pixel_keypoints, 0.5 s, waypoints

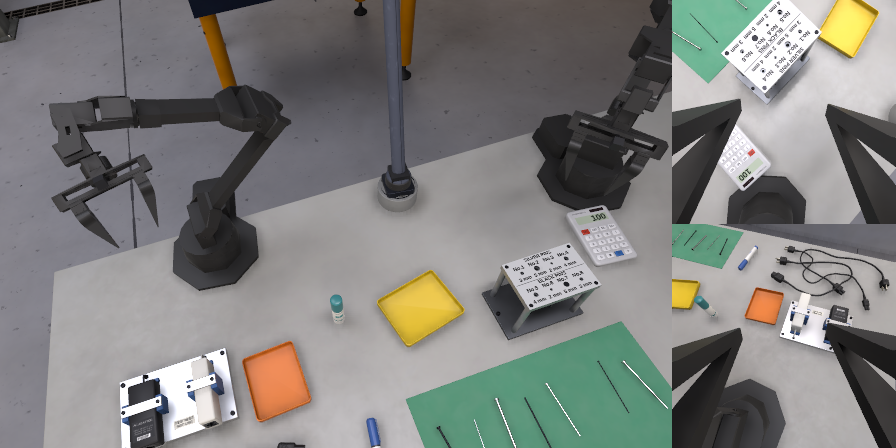R -329 12 728, 46 87 19, -80 50 -34, 66. L 454 -78 799, -22 82 53, -84 -43 32, 66. Camera 905, -7 -57 -82

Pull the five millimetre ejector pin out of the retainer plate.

R265418496333490501285533499 L787355491727434494772459503
